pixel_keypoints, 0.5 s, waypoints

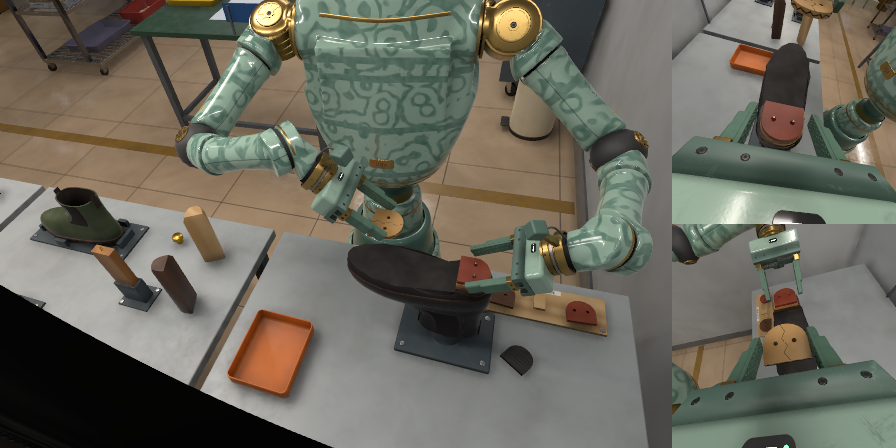R 83 -10 742, 81 54 21, -31 72 -62, 62. L 246 77 747, -73 23 64, 31 -73 61, 71. Base. Camera 887, -11 -67 -74

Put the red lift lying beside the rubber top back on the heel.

R490432500551469495541512504 L723544483651534485646596484 B500500500
